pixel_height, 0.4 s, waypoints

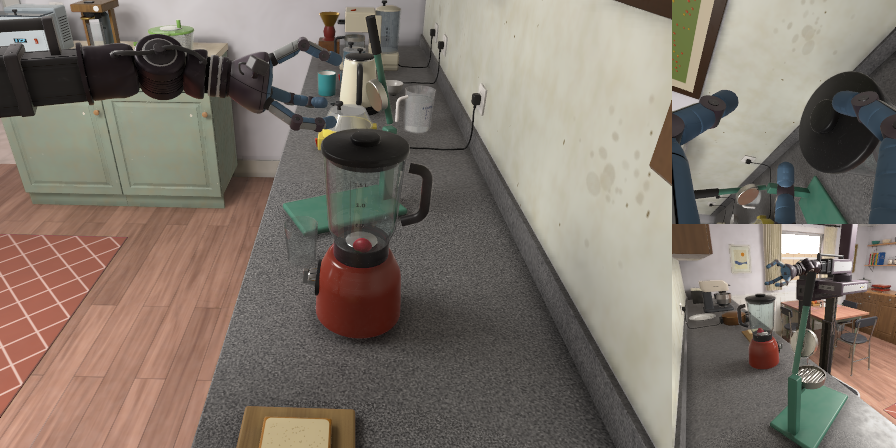R -13 239 798, 97 19 15, -19 98 -3, 90, tips 0 -52 146, 45 28 146, -45 29 146. Camera 692, 0 51 86, 100 -1 0

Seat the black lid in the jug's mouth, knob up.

R302093454500500500498t500500500i499499500m501498500
